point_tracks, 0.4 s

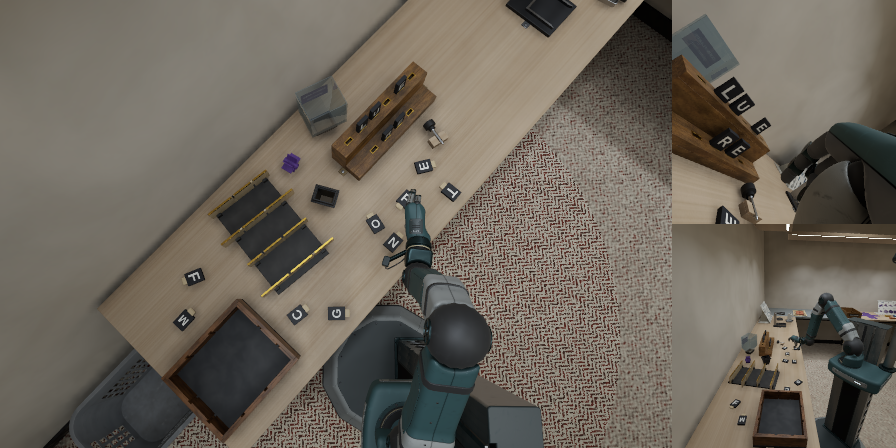R 220 -53 1110, 21 -40 89, -8 -92 -39, 40, tips 15 9 124, 15 85 125, 6 43 74. Base. Camera 1221, 0 -19 -98
0: (411.6, 220.7, 1.003)
1: (412.9, 213.9, 1.122)
2: (412.9, 194.1, 1.098)
3: (0.015, 0.009, 0.124)
4: (0.015, 0.085, 0.125)
5: (0.006, 0.043, 0.074)
base: (0.000, 0.000, 0.000)

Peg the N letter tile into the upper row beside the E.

0: (407.6, 242.2, 1.001)
1: (418.9, 236.8, 1.113)
2: (413.7, 217.0, 1.100)
